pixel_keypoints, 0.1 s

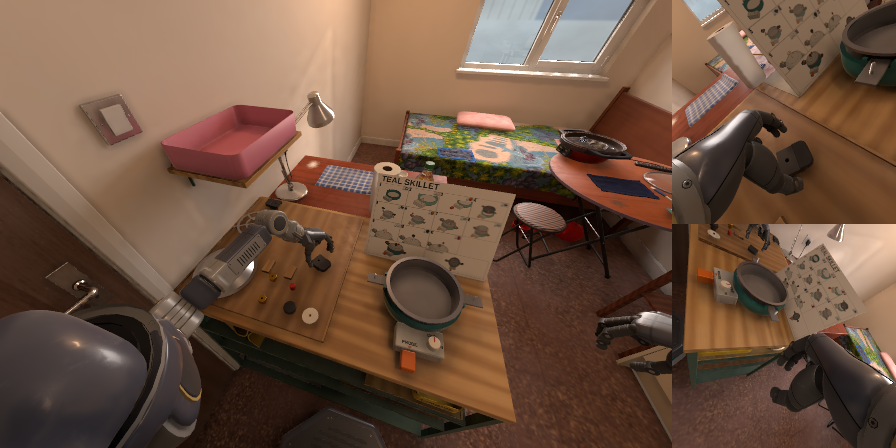R 568 258 445, 0 72 69, -54 -58 61, 34, tips 15 22 124, 24 71 125, 6 71 125, -10 40 66, -21 39 60. L -53 110 770, 15 81 57, -69 50 -53, 75, tips 15 -2 124, 23 -92 125, 6 -92 125, -10 -40 66, -21 -39 59. Base. Camera 676, 0 -72 -69

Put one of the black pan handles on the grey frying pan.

R846656500t500499500i500500500m500500500r500500500l500500500 L478507505475558510493538502t500495500i500506500m500505500r500500500l500499499 B500500500
